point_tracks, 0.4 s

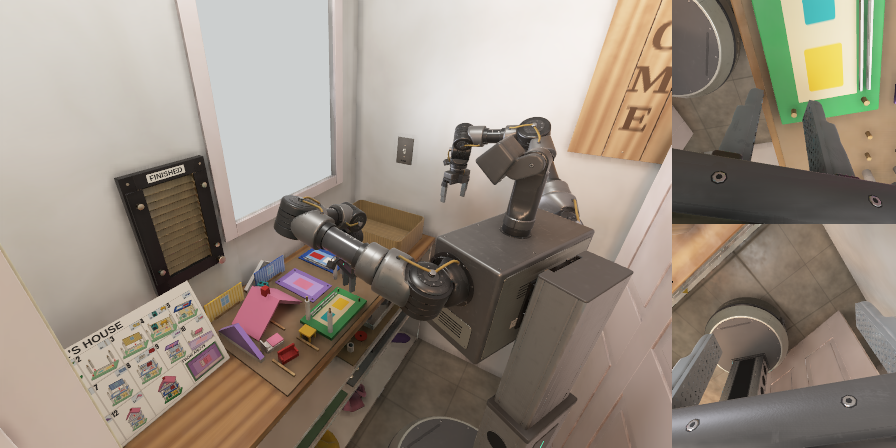R 516 -121 1428, 1 88 48, 87 -24 43, 110. L 47 226 1188, 1 88 47, -49 -41 77, 34. Base. Camera 924, -1 -88 -48
0: (456.6, 169.6, 1.370)
1: (441.2, 198.7, 1.400)
2: (462.3, 192.6, 1.455)
10: (348.0, 257.3, 1.131)
11: (344.0, 280.4, 1.209)
12: (351.7, 288.6, 1.167)
base: (0.000, 0.000, 0.000)

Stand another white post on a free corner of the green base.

0: (456.7, 169.6, 1.370)
1: (441.3, 198.7, 1.400)
2: (462.4, 192.6, 1.455)
10: (359.7, 246.6, 1.185)
11: (357.0, 268.9, 1.266)
12: (361.0, 277.3, 1.219)
